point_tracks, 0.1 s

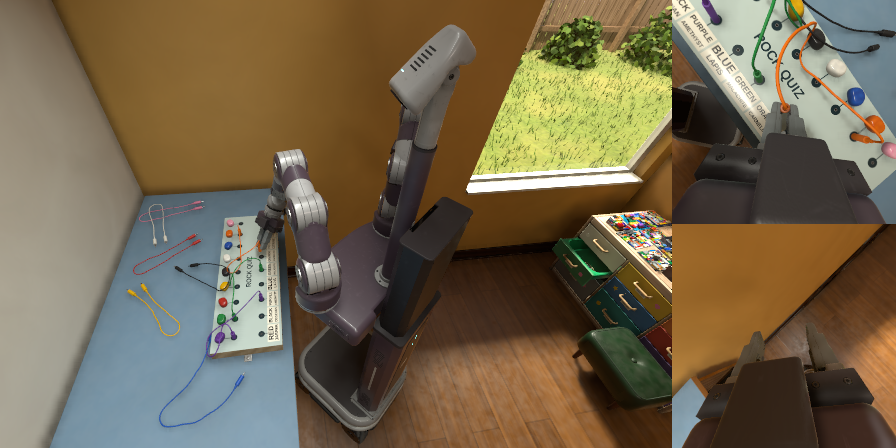R 277 -269 1401, 8 22 97, 89 41 -17, 60. L -281 78 1244, -37 90 24, -81 -44 39, 12. Base. Camera 1043, 5 -71 -70
0: (403.7, 147.4, 1.284)
1: (391.4, 156.3, 1.407)
2: (409.0, 163.5, 1.394)
10: (271.0, 215.1, 1.215)
11: (257.6, 241.8, 1.250)
12: (263.7, 245.7, 1.238)
base: (0.000, 0.000, 0.000)

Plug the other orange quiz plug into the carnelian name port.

0: (403.7, 147.4, 1.284)
1: (391.5, 156.3, 1.407)
2: (409.0, 163.5, 1.394)
10: (271.0, 215.3, 1.215)
11: (258.8, 242.7, 1.248)
12: (262.6, 245.1, 1.240)
